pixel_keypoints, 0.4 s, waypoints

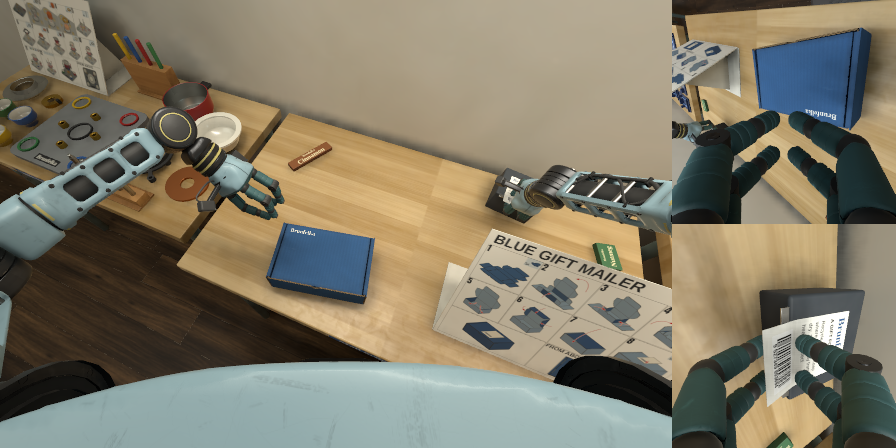R 496 -60 779, 27 6 96, 46 -89 -8, 19, tips 19 -17 131, 19 18 131, -19 18 131, -19 -18 131. L -135 -36 599, 62 53 57, -73 13 67, 6, tips 18 11 131, 19 -11 131, -19 -11 131, -19 11 131. Base. Head 0 60. Camera 737, 0 -49 -87

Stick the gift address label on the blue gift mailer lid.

R700452486679468487684456489t500508500i500492500m500493500r500508500 L387418500431474503440471496t500501500i500500500m500500500r500500500 B500500500
